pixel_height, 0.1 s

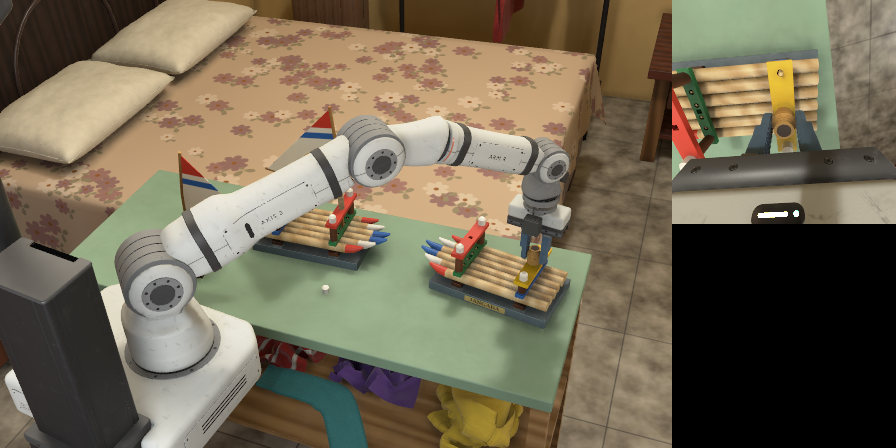R 342 1036 1271, 0 100 0, 84 0 -54, 28. Camera 1154, -3 59 80, 100 6 0

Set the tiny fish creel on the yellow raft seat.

R533255115500500500494
